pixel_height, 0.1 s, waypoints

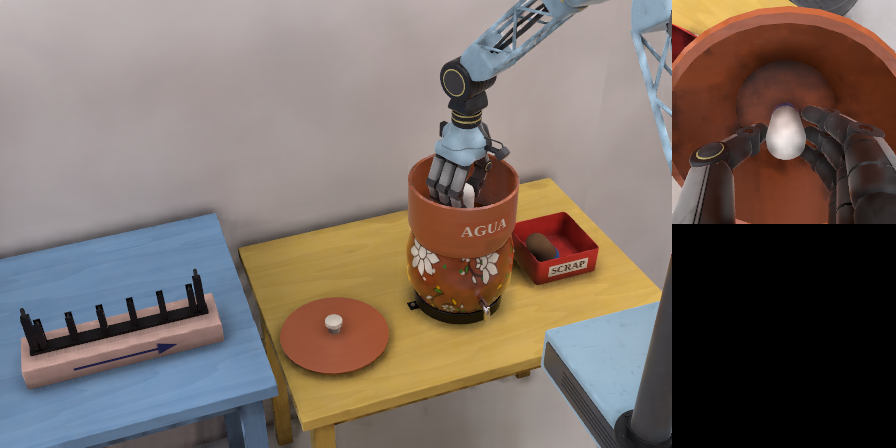R 223 1007 1468, 1 100 0, -74 1 -67, 46, tips 0 -33 178, 30 32 178, 0 37 180, -30 31 179. Camera 1286, -3 59 81, 100 5 0

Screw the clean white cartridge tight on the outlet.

R462194278500501500484t500513498i500493499m500493500r500492499
